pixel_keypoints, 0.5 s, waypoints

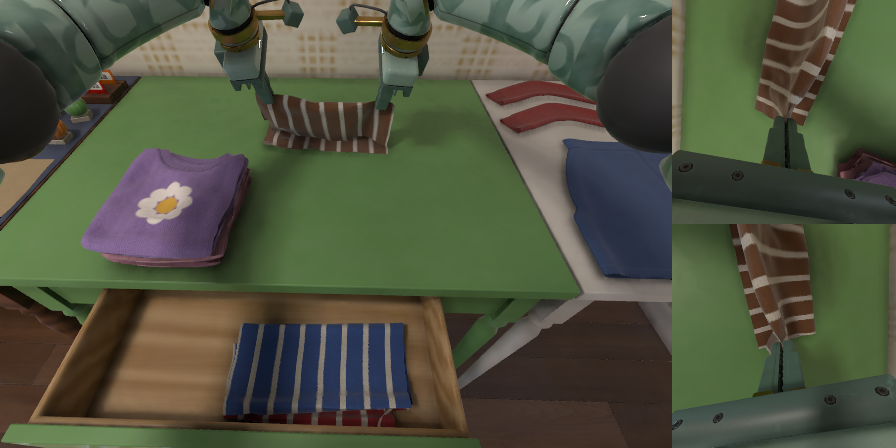R 84 -226 571, -10 33 94, 2 -94 34, 2. L -128 -238 577, 12 33 94, 1 94 -33, 2. Base. Head 0 50. Camera 1198, 0 -64 -77

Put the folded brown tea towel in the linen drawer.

R570179425549286442549275439 L397172416426279435427268432 B500500500
